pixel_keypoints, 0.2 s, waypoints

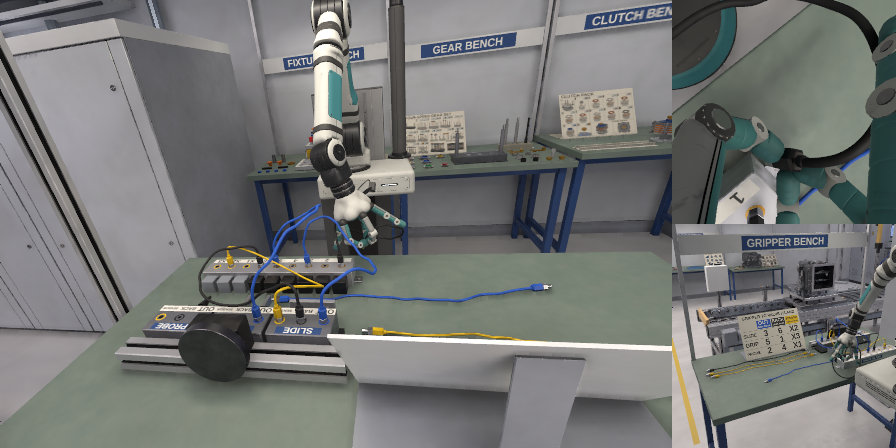R 86 49 823, 42 85 32, -15 42 -90, 12, tips 0 -14 132, 100 -32 140, 8 12 132, -5 13 131, -98 -32 141. Base. Camera 473, -11 -91 -41

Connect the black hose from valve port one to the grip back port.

R508447508531499495531504508t500511492i500500500m495492493r502491494l497499499 B500500500
